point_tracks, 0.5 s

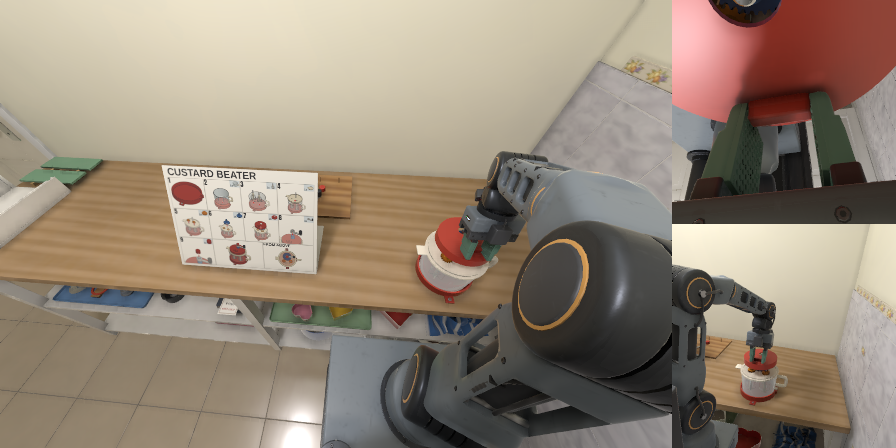R 322 62 522, -2 82 57, 100 6 -5, 35. Base. Camera 627, 0 -65 -76
0: (498.0, 204.5, 0.453)
1: (463.3, 249.3, 0.523)
2: (487.9, 250.8, 0.520)
base: (0.000, 0.000, 0.000)

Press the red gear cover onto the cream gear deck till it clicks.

0: (494.8, 208.8, 0.462)
1: (463.0, 252.3, 0.532)
2: (482.8, 253.7, 0.530)
